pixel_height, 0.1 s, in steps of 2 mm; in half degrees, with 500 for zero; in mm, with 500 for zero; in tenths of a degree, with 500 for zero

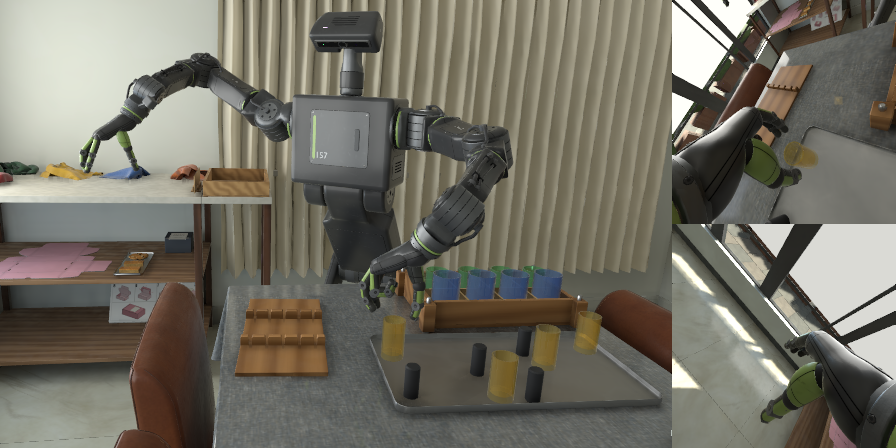R -569 212 1391, 0 100 0, -87 0 -49, 96, tips 15 -12 123, 21 106 124, 4 106 125, -13 107 122, -28 104 102. L 119 369 901, 0 100 0, 86 0 -51, 61, tips 15 -9 125, 23 -85 126, 6 -85 125, -10 -41 66, -21 -39 59. Base. Camera 1219, 1 24 97, 100 -4 0

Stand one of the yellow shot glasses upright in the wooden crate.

R111166504500500500500t500500500 L393310422500500500493t500495500i500504500m500505500l500500500
